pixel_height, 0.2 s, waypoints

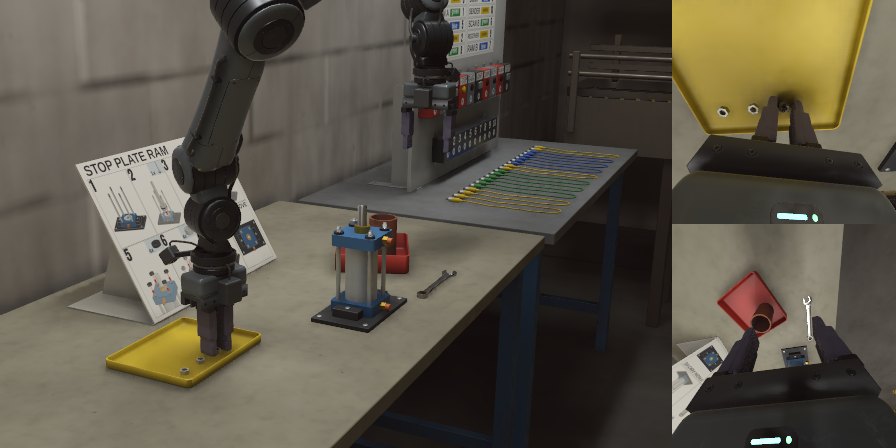R 187 310 1748, 0 100 0, 90 0 -44, 76. L -183 545 1276, 0 100 0, 66 0 75, 20. Base. Camera 564, 0 26 96, 100 -1 0

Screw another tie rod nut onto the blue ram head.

R427143255500500500500 L215344017500500501500 B500500500
